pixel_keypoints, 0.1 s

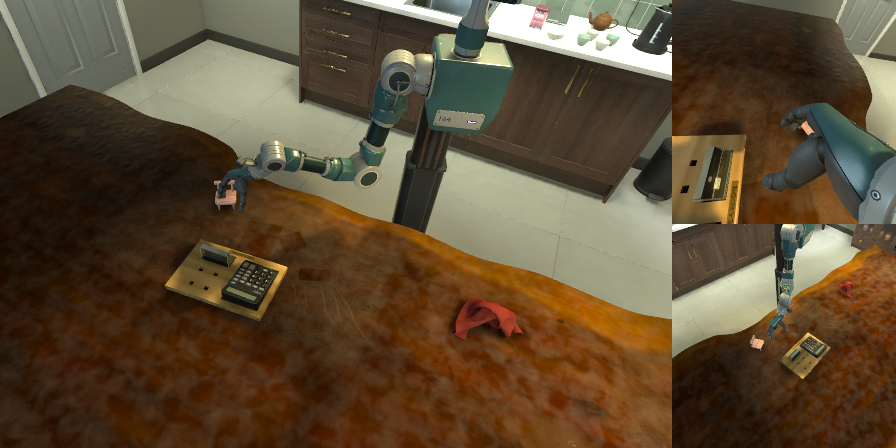R -330 -72 1341, -31 88 36, -75 -46 48, 80, tips 15 0 125, 23 94 126, 6 96 125, -10 40 66, -21 39 60. Base. Camera 1840, 7 -70 -71

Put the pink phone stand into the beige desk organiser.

R401401514400462520387441521t500504500i500494500m500493500r500500500l500500500 B500500500
